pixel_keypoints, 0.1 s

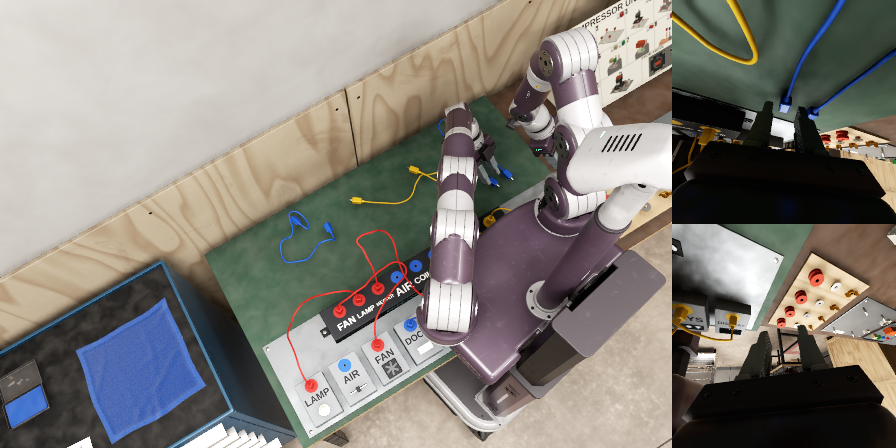R 585 -174 1515, 61 48 63, 40 -87 28, 38. L 441 -140 1670, 52 65 55, 67 -71 22, 32. Base. Camera 1554, -12 -39 -91

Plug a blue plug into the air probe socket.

R704359500 L636384509656420509646439509 B500500500
